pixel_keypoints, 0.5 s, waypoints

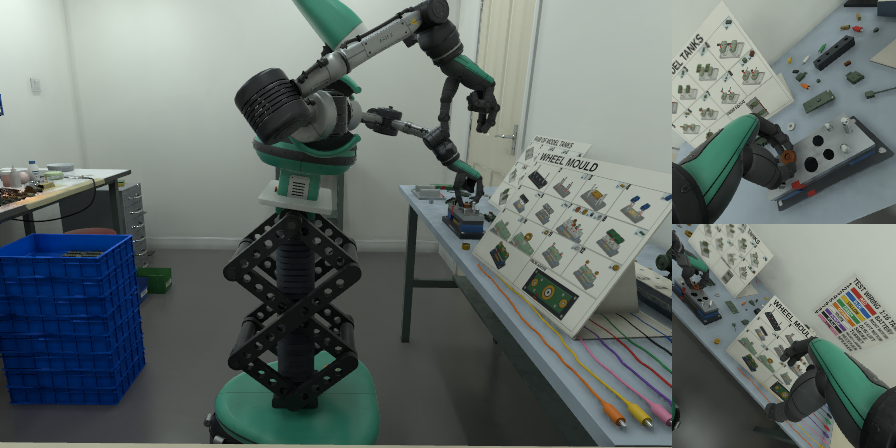R 255 -194 883, -1 96 26, 96 -6 27, 68, tips 15 5 124, 23 88 125, 6 88 125, -10 40 66, -21 39 59. L 402 -66 1362, -1 97 25, -100 -1 -1, 17, tips 15 -29 124, 24 -61 126, 6 -62 125, -10 -43 56, -22 -42 51. Base. Camera 1164, 2 -97 -26

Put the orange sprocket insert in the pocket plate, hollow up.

R632258500608353501645353499t500500500i500500500l500500500 L632408500622467500636467500t500503500i500497500m500497500r500500500l500500500 B500500500
